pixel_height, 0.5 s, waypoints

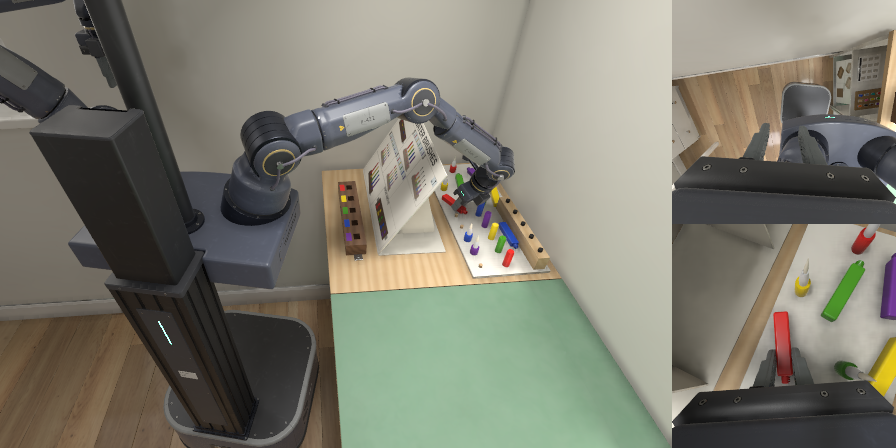R 368 777 948, -22 91 36, 86 1 52, 21. L -548 383 974, 0 100 0, 99 0 -16, 40. Base. Camera 806, -1 67 74, 100 2 0

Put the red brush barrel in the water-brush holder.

R464175140499499498490 L120081422500500500500 B500500500
